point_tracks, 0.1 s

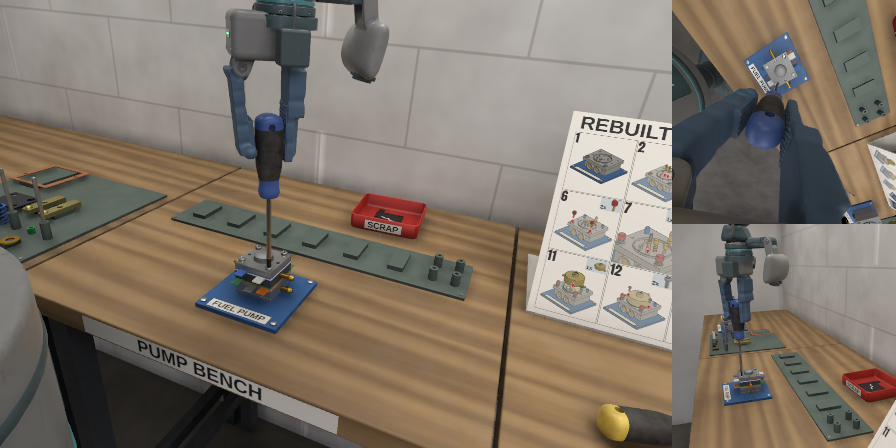R -66 -90 532, -8 90 44, 93 -9 35, 31. Base. Camera 372, 7 -90 -43
0: (283.3, 40.4, 0.480)
1: (259.0, 148.5, 0.523)
2: (300.3, 147.4, 0.541)
base: (0.000, 0.000, 0.000)

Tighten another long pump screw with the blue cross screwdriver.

0: (284.0, 42.8, 0.477)
1: (263.9, 149.8, 0.528)
2: (299.7, 151.7, 0.531)
